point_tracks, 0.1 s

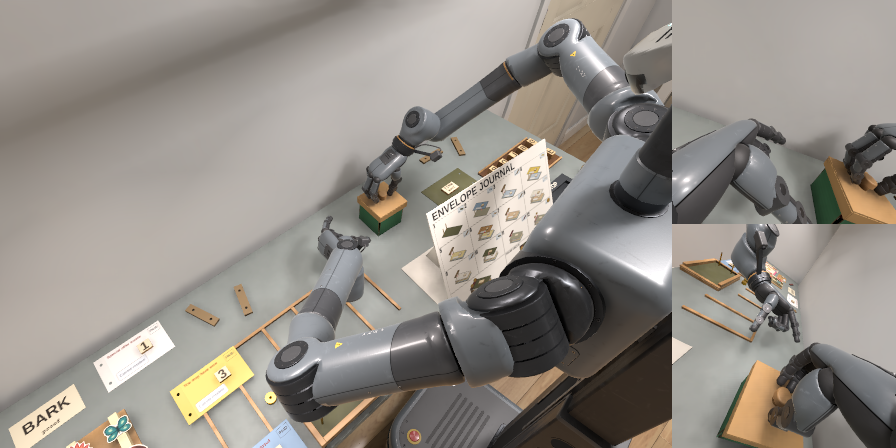R 130 -84 1180, 1 66 75, -90 33 -28, 31, tips 17 23 124, 26 71 125, 6 70 125, -13 41 63. L 28 20 1122, 46 -28 84, 86 38 -34, 71, tips 17 13 122, 29 -105 124, 6 -44 75, -13 -40 67. Base. Camera 964, -2 -64 -77
0: (385.0, 160.1, 1.090)
1: (389.5, 190.3, 1.187)
2: (373.6, 196.0, 1.173)
3: (0.017, 0.023, 0.124)
4: (0.026, 0.071, 0.125)
5: (0.006, 0.070, 0.125)
6: (-0.013, 0.041, 0.063)
10: (323.9, 245.1, 1.021)
11: (360.5, 237.2, 1.107)
12: (330.9, 224.0, 1.138)
13: (0.017, 0.013, 0.122)
14: (0.029, -0.105, 0.124)
15: (0.006, -0.044, 0.075)
16: (-0.013, -0.040, 0.067)
base: (0.000, 0.000, 0.000)

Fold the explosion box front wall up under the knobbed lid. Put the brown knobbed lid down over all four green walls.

0: (385.5, 157.7, 1.083)
1: (392.1, 187.6, 1.182)
2: (371.9, 194.8, 1.164)
3: (0.016, 0.016, 0.124)
4: (0.026, 0.077, 0.124)
5: (0.006, 0.077, 0.125)
6: (-0.013, 0.041, 0.066)
10: (324.0, 245.1, 1.021)
11: (360.5, 237.2, 1.107)
12: (331.0, 224.0, 1.138)
16: (-0.013, -0.041, 0.067)
